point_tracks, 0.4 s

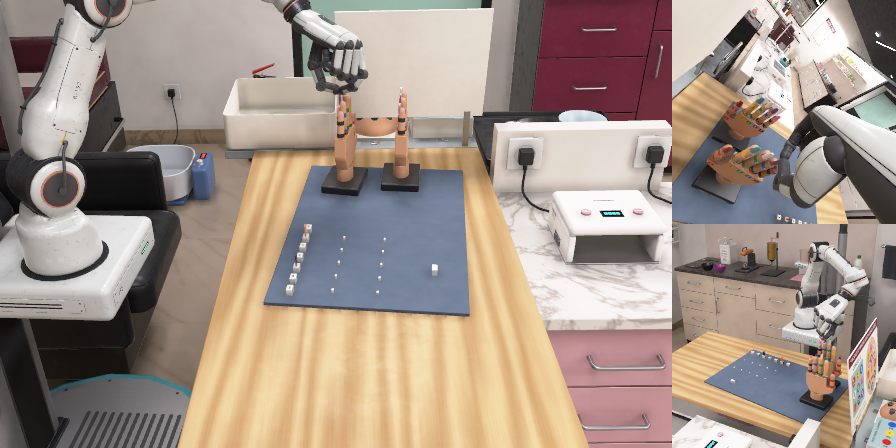R 9 -287 1661, 5 96 27, 94 4 -33, 0, tips 25 55 154, 27 74 157, 10 64 89, -14 61 79, -31 59 72. Base. Camera 823, -2 -86 -50
0: (336.3, 39.8, 1.628)
1: (334.7, 94.9, 1.664)
2: (343.2, 94.8, 1.657)
3: (0.025, 0.055, 0.154)
4: (0.027, 0.074, 0.157)
5: (0.010, 0.064, 0.089)
6: (-0.014, 0.061, 0.079)
7: (-0.031, 0.059, 0.072)
base: (0.000, 0.000, 0.000)

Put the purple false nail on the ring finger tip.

0: (337.3, 43.7, 1.631)
1: (335.7, 98.6, 1.667)
2: (344.1, 98.5, 1.661)
3: (0.026, 0.065, 0.149)
4: (0.029, 0.063, 0.151)
5: (0.009, 0.063, 0.089)
7: (-0.030, 0.059, 0.072)
